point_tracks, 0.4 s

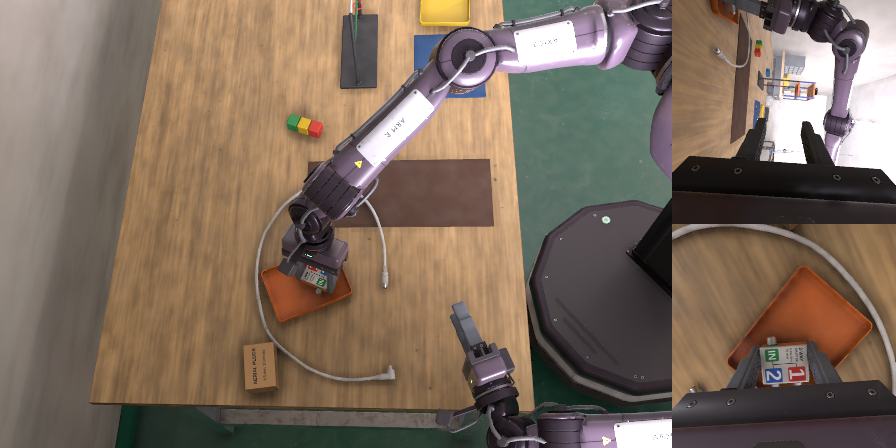R -38 104 1334, -1 63 78, -91 -33 26, 54. L 201 149 1154, -32 -84 43, -9 -43 -90, 42. Camera 2024, -10 -42 -90
0: (313.7, 239.8, 1.240)
1: (332.6, 285.5, 1.324)
2: (297.1, 271.5, 1.343)
10: (489.0, 383.5, 1.102)
11: (459.5, 308.2, 1.126)
12: (457.1, 320.1, 1.182)

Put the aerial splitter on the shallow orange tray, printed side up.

0: (314.1, 238.5, 1.237)
1: (336.2, 285.6, 1.320)
2: (294.1, 269.0, 1.342)
10: (489.0, 383.5, 1.102)
11: (459.6, 308.2, 1.126)
12: (457.1, 320.1, 1.182)
